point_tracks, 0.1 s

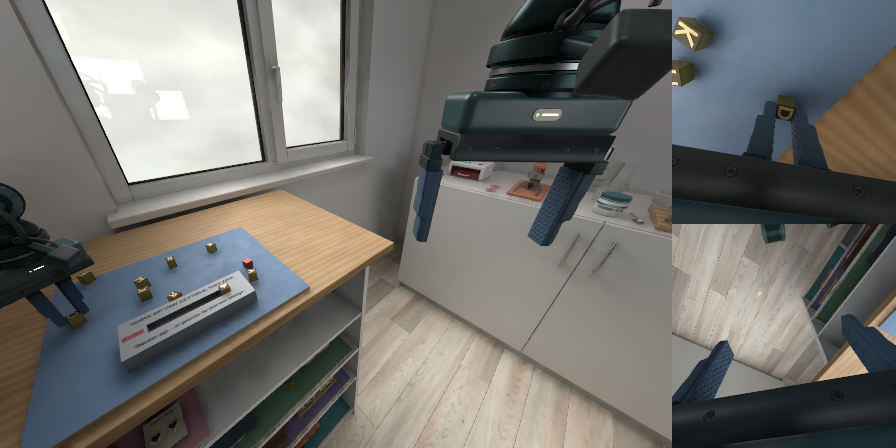R 149 5 229, 0 88 48, -100 -3 5, 110. L -462 154 388, -1 87 49, -38 45 -81, 17. Base. Camera 358, 0 -88 -48
0: (529.7, 92.6, 0.172)
1: (547.0, 230.2, 0.226)
2: (416.0, 226.4, 0.232)
10: (22.0, 256.4, 0.330)
11: (53.7, 320.4, 0.373)
12: (82.5, 303.9, 0.403)
base: (0.000, 0.000, 0.000)

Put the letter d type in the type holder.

10: (13.4, 242.1, 0.318)
11: (51.2, 307.8, 0.365)
12: (73.9, 295.4, 0.388)
